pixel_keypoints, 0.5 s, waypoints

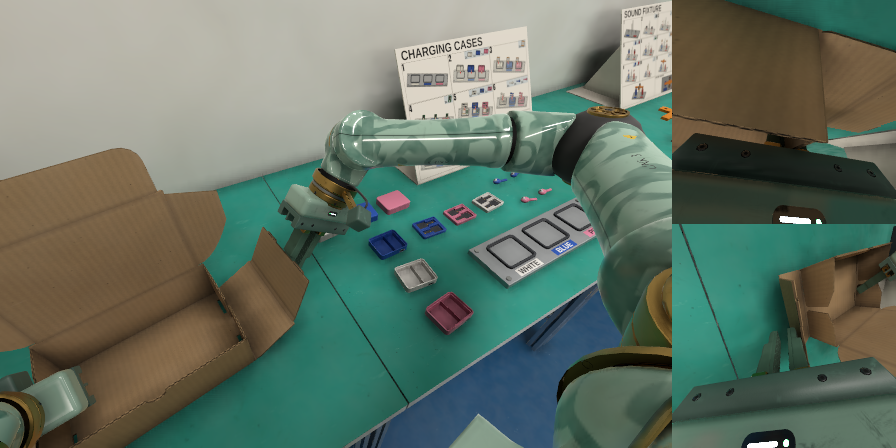R -70 61 506, -48 83 29, -64 -11 -76, 12. L -352 226 405, -34 29 90, -80 42 -44, 3. Base. Camera 467, 0 -72 -69

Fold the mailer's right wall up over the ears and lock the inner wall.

R469485488432585462401569392 L177808519220773516236759511 B500500500
